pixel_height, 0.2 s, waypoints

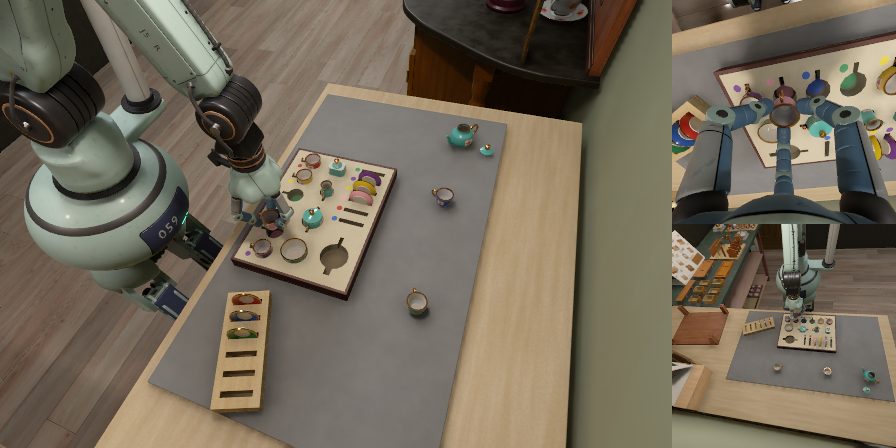R -180 594 469, 0 100 1, 88 0 47, 30, tips 0 -22 146, 20 12 146, -21 12 146. Base. Camera 682, -7 80 60, 100 8 0

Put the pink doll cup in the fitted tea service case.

R268217082500499500485t500507497i493495497m509495496 B500500500
